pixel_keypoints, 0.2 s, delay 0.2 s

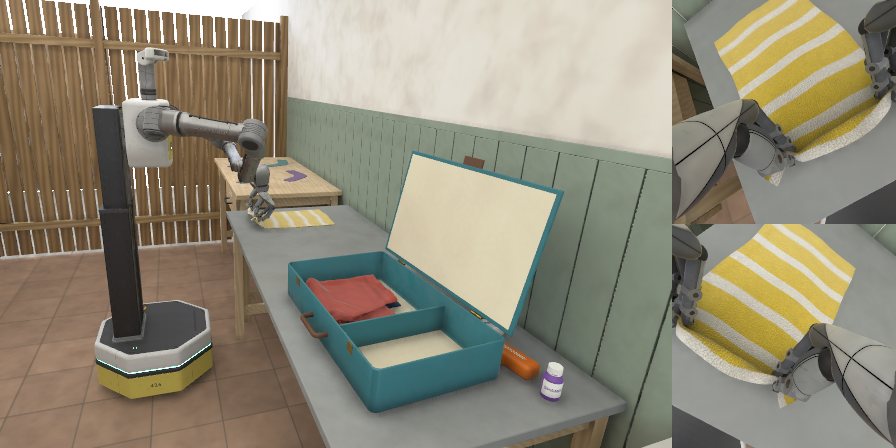R -383 -32 2143, -53 83 17, 79 41 46, 0, tips 16 37 135, 25 51 135, 7 54 137, -11 51 131. L -445 -84 2300, -47 88 2, -80 -42 -42, 0, tips 17 -39 135, 26 -53 135, 6 -53 136, -11 -51 132. Base. Camera 685, 5 -95 -30

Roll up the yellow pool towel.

R441463505423486501427490501t507548473i492476486m498483491r500500500 L432448509417473502419475502t507454474i492526485m500516491r500500500
